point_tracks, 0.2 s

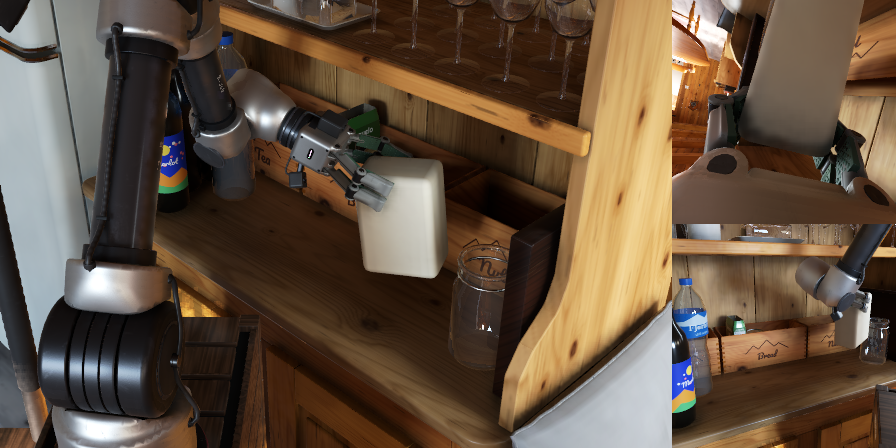R 80 -66 1313, 87 48 -10, 36 -50 79, 80. Camera 868, 0 -86 -51
0: (318.4, 140.4, 1.324)
1: (377.8, 194.4, 1.273)
2: (399.1, 163.5, 1.352)

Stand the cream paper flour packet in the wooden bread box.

0: (320.1, 127.4, 1.317)
1: (393.7, 168.5, 1.291)
2: (396.7, 142.2, 1.364)
